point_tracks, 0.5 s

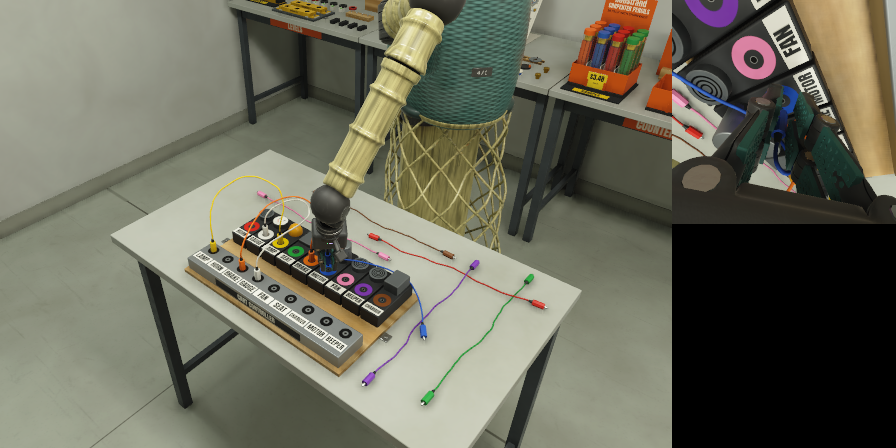R -19 88 1425, -3 57 82, -100 5 -7, 14. Base. Camera 1034, -1 -80 -60
0: (328.3, 231.4, 1.327)
1: (334.2, 257.9, 1.426)
2: (320.5, 258.6, 1.424)
base: (0.000, 0.000, 0.000)

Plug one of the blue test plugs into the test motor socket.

0: (328.8, 234.9, 1.334)
1: (331.9, 261.1, 1.433)
2: (323.8, 261.6, 1.432)
